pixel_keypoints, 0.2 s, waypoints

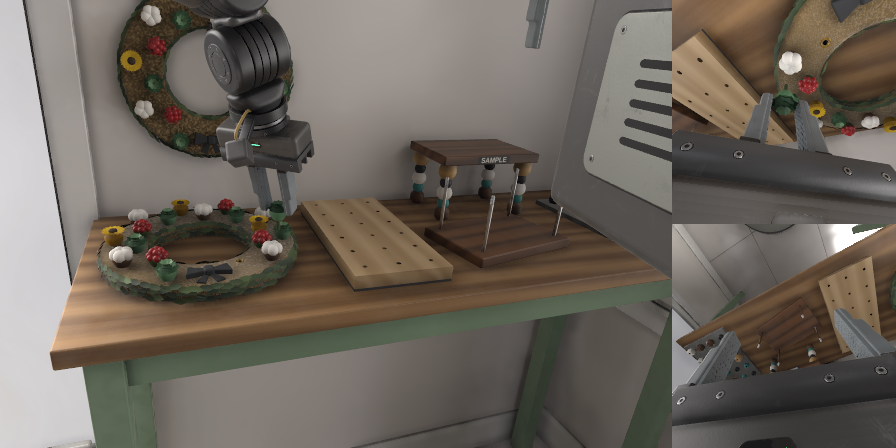R 289 -214 563, -5 93 37, -100 -2 -10, 110. L -81 -30 669, 8 76 64, -92 -18 33, 28. Camera 328, 5 -93 -37

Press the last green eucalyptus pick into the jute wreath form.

R772097499797229500692220500 L388357468397471470421480471
